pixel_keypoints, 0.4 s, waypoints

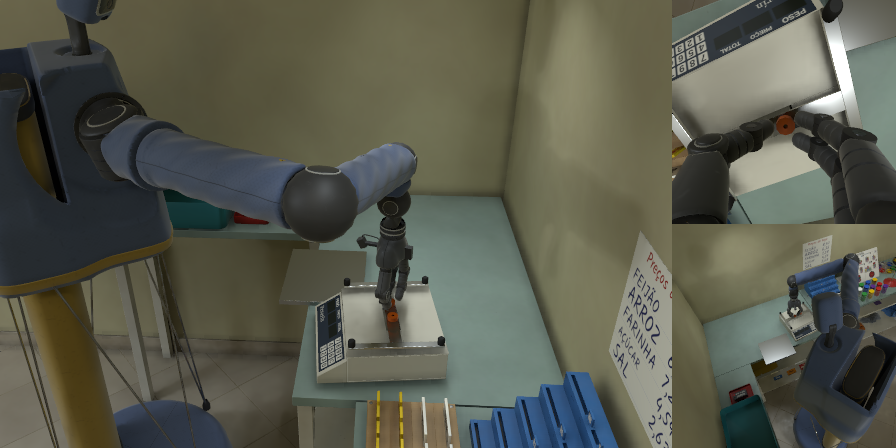R 133 178 1549, 1 87 49, 41 -45 79, 24, tips 0 -24 176, 15 22 178, -15 22 178. Base. Camera 1048, -1 -87 -49

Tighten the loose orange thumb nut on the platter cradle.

R554547502556618498551600504i500501501m500501500 B500500500
